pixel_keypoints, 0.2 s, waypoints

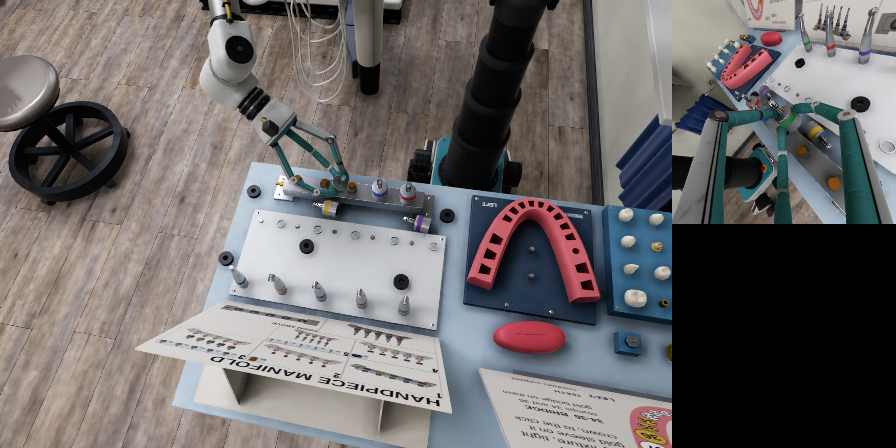R 6 -82 917, 72 64 25, -62 43 66, 28, tips 0 -16 197, 21 10 199, -20 8 199. Base. Camera 868, -8 -45 -89

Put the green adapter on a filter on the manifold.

R468375544519421518512435511t500504499i483494495m513496497 B500500500
